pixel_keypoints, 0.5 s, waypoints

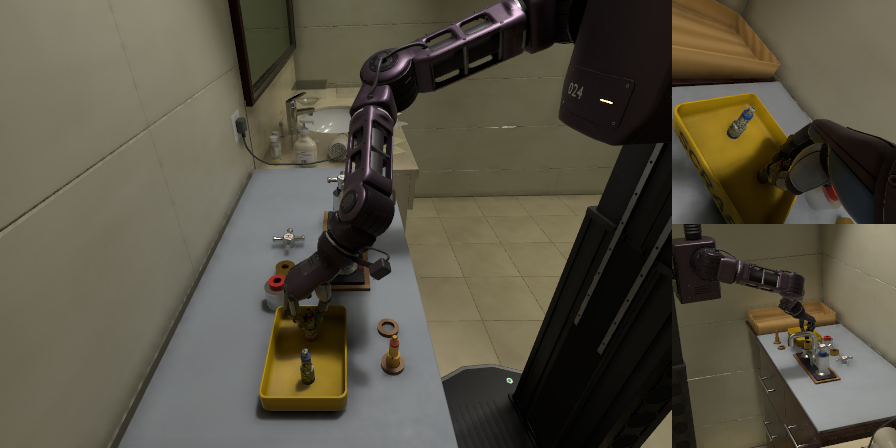R -42 152 580, 2 84 53, -96 17 -22, 9, tips 13 27 105, 20 49 106, 5 49 106, -8 35 51, -18 34 46. Base. Camera 1321, -3 -84 -54

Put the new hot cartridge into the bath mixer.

R467530469487619475458628469t500493500i499510500m500510500r500500502l501499503 B500500500
